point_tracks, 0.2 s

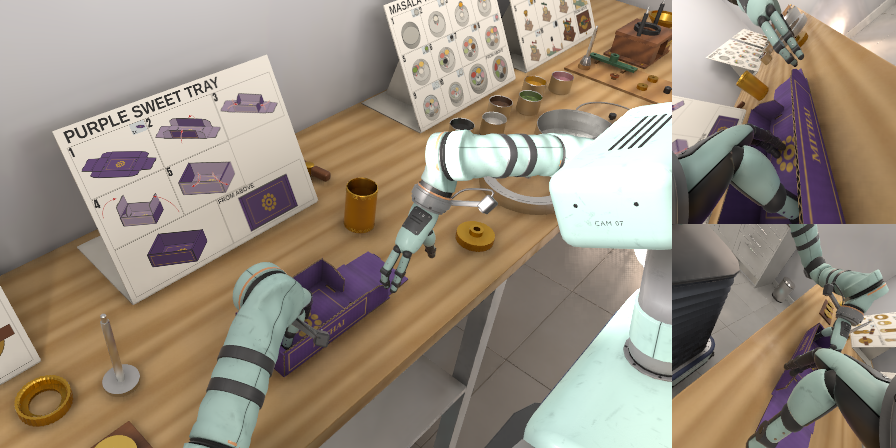R 126 75 1042, 5 70 71, -73 51 -46, 81, tips 13 -10 103, 18 89 104, 4 90 105. L -65 170 995, -10 75 66, -28 61 -74, 69, tips 12 3 104, 17 -80 105, 3 -77 105. Base. Camera 784, 4 -77 -64
0: (413.9, 217.1, 0.956)
1: (430.9, 252.0, 1.064)
2: (390.0, 285.3, 1.019)
3: (0.013, -0.010, 0.103)
4: (0.018, 0.089, 0.104)
5: (0.004, 0.090, 0.105)
10: (298.5, 278.0, 0.917)
11: (284.8, 352.0, 0.963)
12: (303.0, 310.4, 1.028)
13: (0.012, 0.003, 0.104)
14: (0.017, -0.080, 0.105)
15: (0.003, -0.077, 0.105)
base: (0.000, 0.000, 0.000)

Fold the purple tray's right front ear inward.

0: (411.9, 231.6, 0.975)
1: (429.3, 264.8, 1.083)
2: (389.3, 298.1, 1.037)
3: (0.013, -0.010, 0.104)
4: (0.018, 0.089, 0.105)
5: (0.003, 0.090, 0.106)
10: (297.8, 283.3, 0.926)
11: (284.1, 357.1, 0.970)
12: (302.3, 316.0, 1.037)
13: (0.013, 0.002, 0.105)
14: (0.018, -0.079, 0.106)
15: (0.003, -0.080, 0.106)
